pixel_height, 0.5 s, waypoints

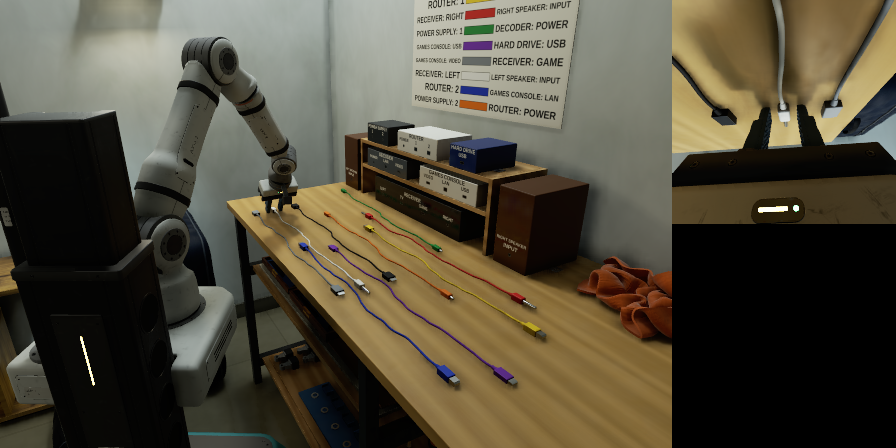R -213 474 1395, -25 82 51, -90 0 -44, 31. Base. Camera 491, -1 36 93, 100 3 0

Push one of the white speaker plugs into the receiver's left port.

R273207017500500500469 B500500500
